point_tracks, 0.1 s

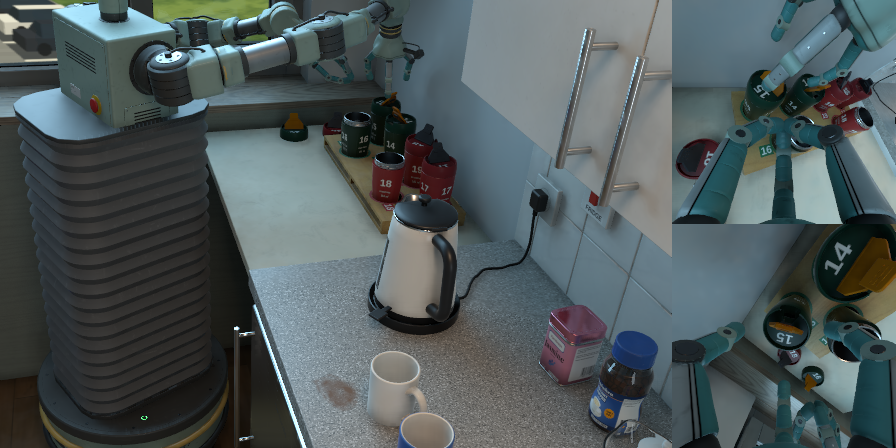R 145 -395 2167, 1 73 68, -89 31 -32, 98, tips 0 -57 146, 50 29 146, -49 29 146. L 34 -410 2173, 75 65 8, 35 -28 -89, 0, tips 0 8 146, 7 -4 146, -6 -4 147. Base. Camera 1827, 6 -86 -51
0: (388.9, 42.2, 2.085)
1: (405.7, 75.3, 2.186)
2: (368.5, 86.1, 2.148)
3: (0.000, -0.057, 0.146)
4: (0.050, 0.029, 0.146)
5: (-0.049, 0.029, 0.146)
10: (314.8, 46.7, 2.162)
11: (348.6, 74.0, 2.164)
12: (346.1, 77.3, 2.182)
13: (0.000, 0.008, 0.146)
14: (0.007, -0.004, 0.146)
15: (-0.006, -0.004, 0.147)
base: (0.000, 0.000, 0.000)

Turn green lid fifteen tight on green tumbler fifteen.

0: (389.4, 44.0, 2.088)
1: (406.2, 77.1, 2.188)
2: (369.0, 87.8, 2.150)
5: (-0.050, 0.028, 0.146)
10: (321.3, 68.9, 2.201)
11: (354.6, 95.9, 2.202)
12: (352.0, 98.9, 2.220)
13: (0.000, 0.004, 0.145)
14: (0.002, -0.001, 0.144)
15: (-0.001, -0.001, 0.144)
